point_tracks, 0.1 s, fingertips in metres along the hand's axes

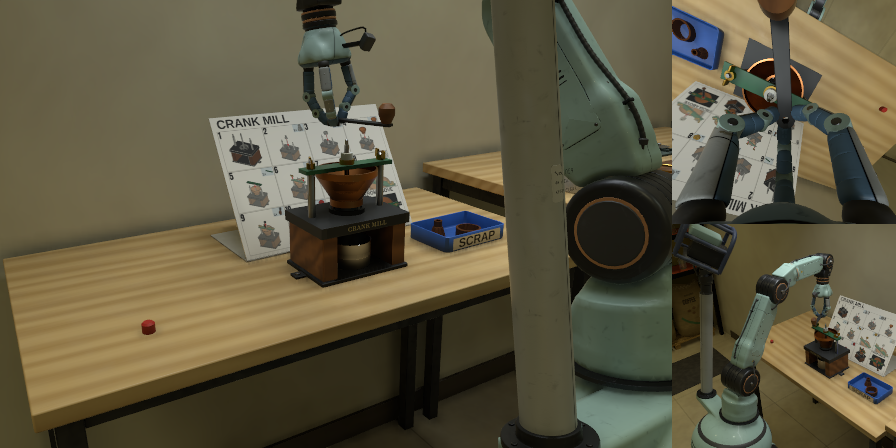R -5 -190 1042, 14 96 24, -89 23 -39, 14, tips 0 -14 147, 15 8 147, -12 7 146. Base. Camera 431, -1 -95 -31
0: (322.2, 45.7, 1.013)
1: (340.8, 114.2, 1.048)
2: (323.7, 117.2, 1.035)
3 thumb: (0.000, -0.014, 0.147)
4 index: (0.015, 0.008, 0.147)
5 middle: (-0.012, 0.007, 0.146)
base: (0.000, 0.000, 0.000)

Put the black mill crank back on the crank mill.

0: (321.4, 49.9, 1.016)
1: (336.0, 118.8, 1.048)
2: (326.0, 120.5, 1.040)
3 thumb: (0.000, 0.003, 0.138)
4 index: (-0.006, -0.006, 0.134)
5 middle: (0.005, -0.002, 0.136)
base: (0.000, 0.000, -0.001)
